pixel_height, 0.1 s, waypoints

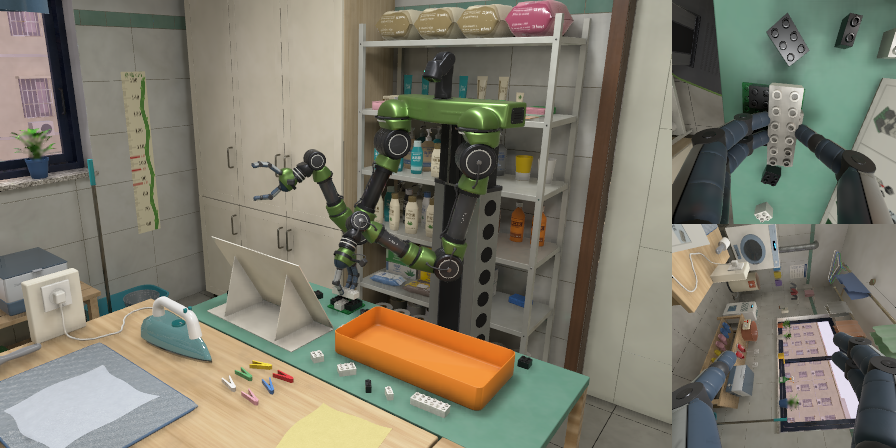R -295 435 1980, -95 0 -31, 0 -100 0, 106, tips 0 -63 146, 12 61 147, -12 61 147. L 30 763 1741, 1 100 0, -63 0 -78, 25, tips 0 20 144, 12 -22 146, -12 -22 146. Base. Camera 840, 0 29 96, 100 0 0

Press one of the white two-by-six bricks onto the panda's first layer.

R256181405500500499499t500500500i500500500m500500500 L342292060501501501485t500473488i500526490m500528487 B500499500
